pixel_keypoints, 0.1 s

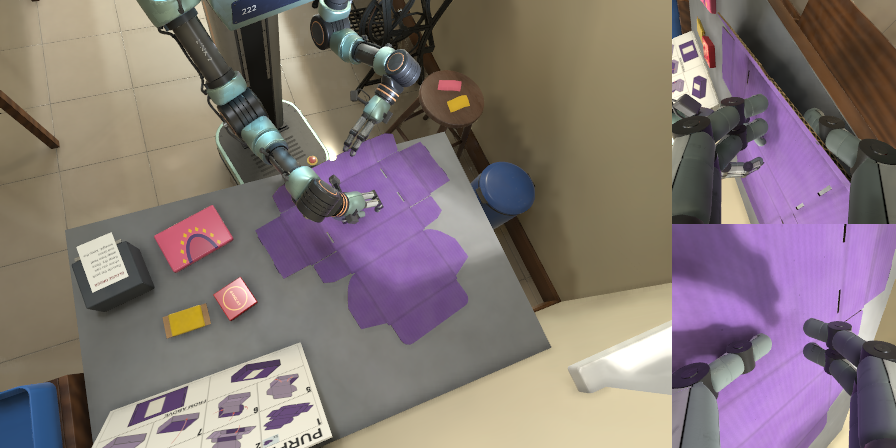R 82 -36 946, 51 5 86, 75 -51 -42, 26, tips 0 -19 143, 12 24 146, -12 24 146. L 45 -205 968, -53 80 29, 24 -19 95, 30, tips 0 26 146, 12 -21 147, -12 -21 147. Base. Camera 895, 11 -33 -94

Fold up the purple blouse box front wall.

R508475523517491529541467513t500465505i500500500m500500500 L546338470519396463517395469t500496499i500497500m500497500 B500500500
